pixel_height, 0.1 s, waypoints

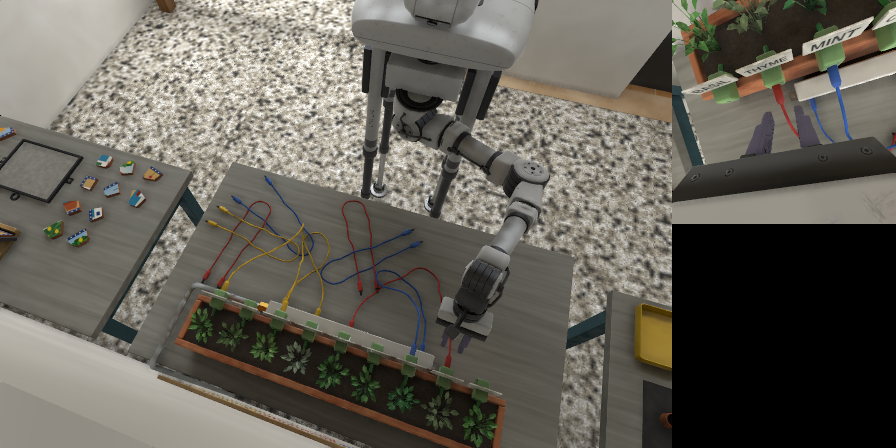R 247 1007 197, -11 91 -40, -91 7 40, 30. Base. Camera 1169, -3 89 46, 100 3 0

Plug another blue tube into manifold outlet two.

R450316181502529484500 B500500500
